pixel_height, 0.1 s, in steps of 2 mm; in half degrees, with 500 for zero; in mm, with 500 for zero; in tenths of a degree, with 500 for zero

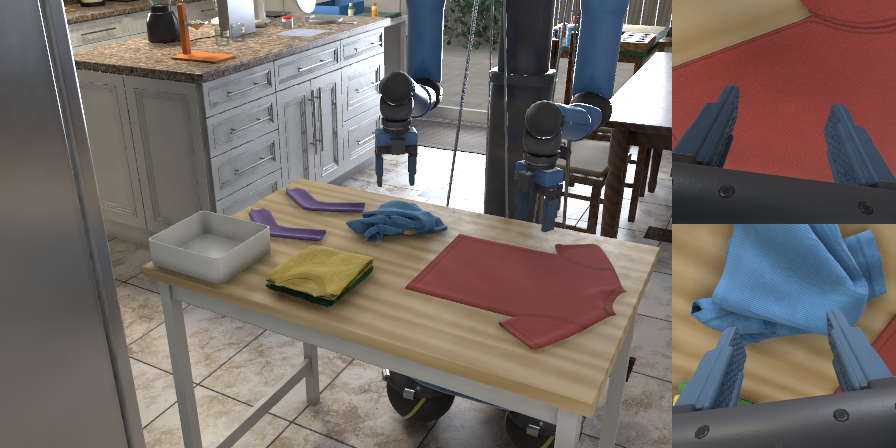R 123 594 1563, -1 100 0, 100 1 4, 66. L 411 627 1383, 0 100 0, 49 0 -87, 69. Base. Camera 1505, -1 41 91, 100 3 0

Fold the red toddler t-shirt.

R408181454500485499498 L549218438500517500498 B500500500
